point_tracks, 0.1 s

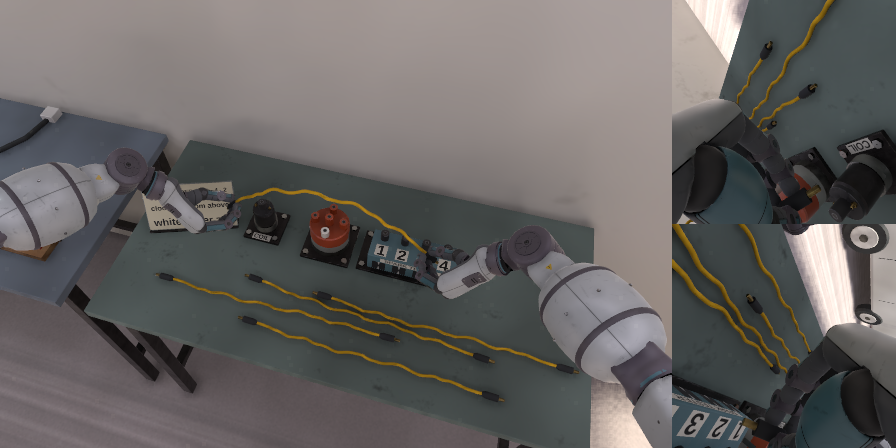R 207 77 1115, -42 -34 84, -67 74 -4, 6, tips 20 41 153, 34 68 155, 9 67 156. L -253 -47 1209, 74 -23 63, -35 -93 6, 7, tips 21 -45 153, 33 -74 154, 8 -70 154. Camera 1149, -2 -56 -83
0: (463.5, 281.9, 1.014)
1: (433.0, 253.7, 1.116)
2: (425.2, 262.3, 1.115)
3: (0.020, 0.041, 0.153)
4: (0.034, 0.068, 0.155)
5: (0.009, 0.067, 0.156)
10: (182.0, 214.6, 1.133)
11: (226.9, 198.0, 1.210)
12: (230.7, 208.6, 1.208)
13: (0.021, -0.045, 0.153)
14: (0.033, -0.074, 0.154)
15: (0.008, -0.070, 0.154)

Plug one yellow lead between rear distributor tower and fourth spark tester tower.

0: (470.8, 284.7, 1.015)
1: (440.1, 251.2, 1.110)
2: (433.2, 257.2, 1.109)
3: (0.024, 0.068, 0.143)
4: (0.031, 0.054, 0.150)
5: (0.007, 0.053, 0.148)
10: (198.0, 218.2, 1.132)
11: (240.9, 196.4, 1.202)
12: (245.0, 203.9, 1.201)
13: (0.024, -0.069, 0.143)
14: (0.032, -0.064, 0.151)
15: (0.008, -0.059, 0.149)
